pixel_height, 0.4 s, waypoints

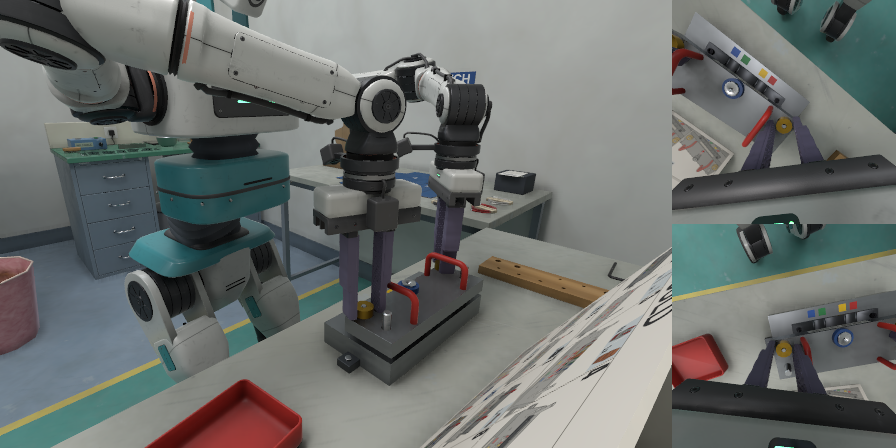R 41 262 430, 0 100 0, 91 0 41, 33. L 191 262 575, 0 100 0, 0 0 100, 33. Base. Camera 344, 0 32 95, 100 -1 0

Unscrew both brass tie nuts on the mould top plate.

R363304082500602501500 L442260082500602500500
